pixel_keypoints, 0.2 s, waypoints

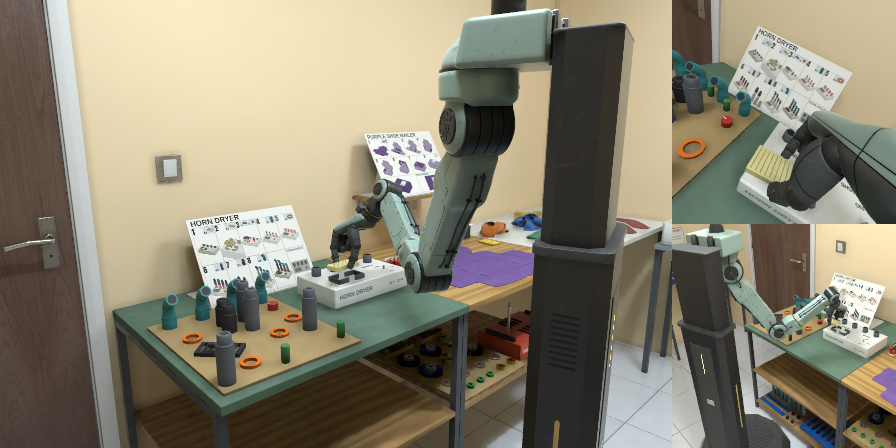R 23 117 1578, -13 99 5, -70 -13 70, 25, tips 20 24 149, 20 83 150, 8 54 76, -14 52 68. Base. Camera 584, -2 -98 -21

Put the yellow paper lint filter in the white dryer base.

R514497521513554525506551519t502520496i503480495m500500501r500500500 B500500500
